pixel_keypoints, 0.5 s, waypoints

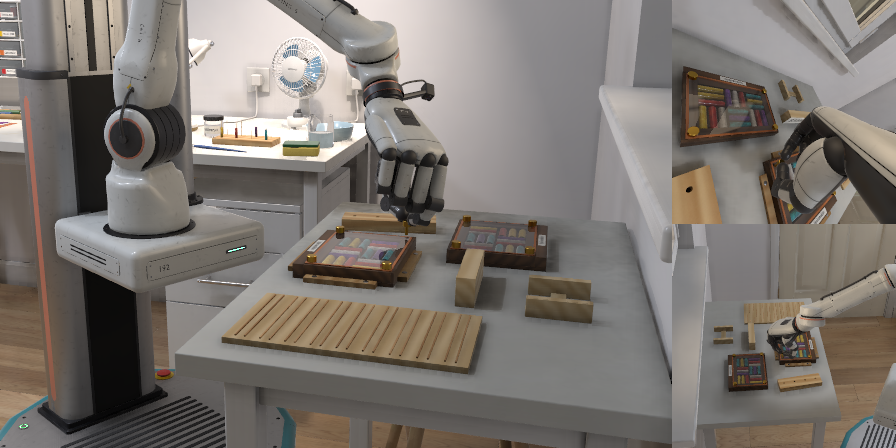R 108 2 1238, -13 97 20, 49 24 -84, 0, tips 24 49 154, 26 77 157, 9 63 94, -14 59 84, -30 57 76. Base. Camera 377, 1 -96 -27

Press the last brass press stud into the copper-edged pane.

R581393500565504501574510498t500503499i500498499m500500500r500500500l501500500 B500500500
